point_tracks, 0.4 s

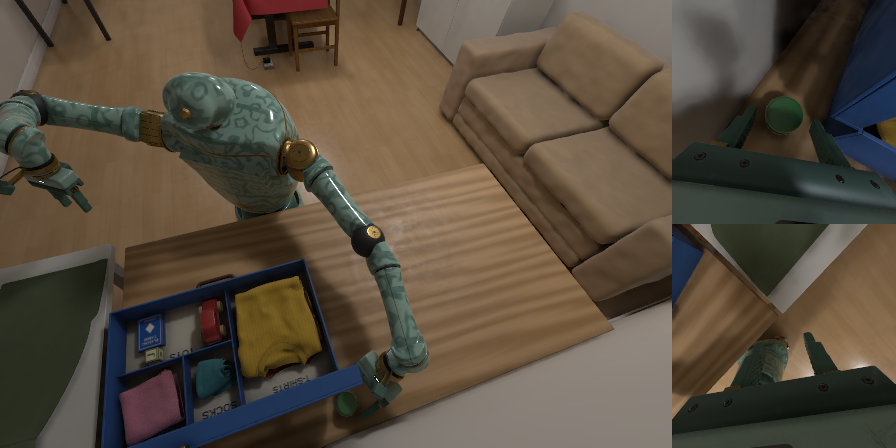R -712 -53 831, -7 63 78, -96 -24 11, 54. L 43 438 762, -61 72 34, -59 -70 41, 75. Base. Camera 1677, 4 -54 -84
0: (45.3, 170.1, 0.738)
1: (86.7, 206.6, 0.827)
2: (63.2, 200.3, 0.835)
10: (383.6, 371.1, 0.721)
11: (340.7, 380.1, 0.782)
12: (363.9, 415.5, 0.743)
base: (0.000, 0.000, 0.000)

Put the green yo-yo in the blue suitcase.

0: (45.4, 170.2, 0.738)
1: (86.8, 206.7, 0.827)
2: (63.3, 200.4, 0.835)
10: (382.6, 371.9, 0.722)
11: (339.8, 380.8, 0.783)
12: (363.0, 416.2, 0.744)
base: (0.000, 0.000, -0.001)
